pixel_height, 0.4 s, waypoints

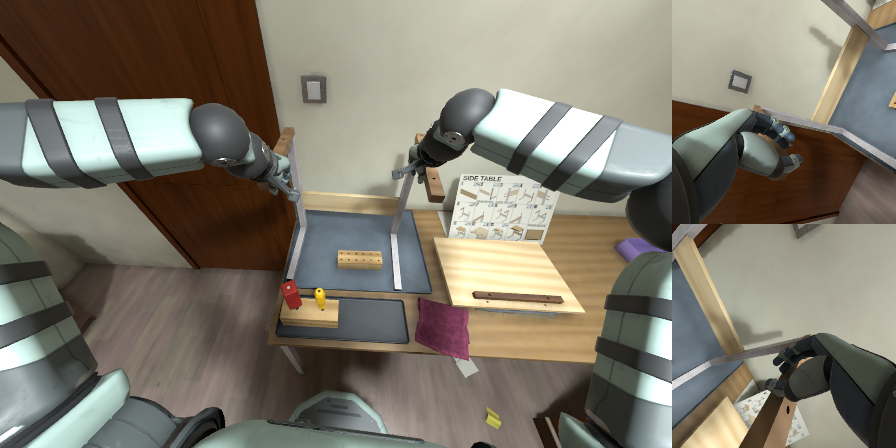R 210 342 475, 27 95 15, -9 -12 99, 18, tips 12 24 105, 20 55 106, 5 55 105, -8 34 55. L -139 340 426, -23 95 20, -29 13 -95, 18, tips 13 -24 104, 20 -54 105, 5 -55 105, -8 -34 55. Base. Head 6 48. Camera 822, 0 74 67, 100 0 0

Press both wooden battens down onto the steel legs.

R419175479500500500501t500500500i500500500m500500500r500500501 L274185482500500500501t500500500i500500500m500500500r500500500 B500500500
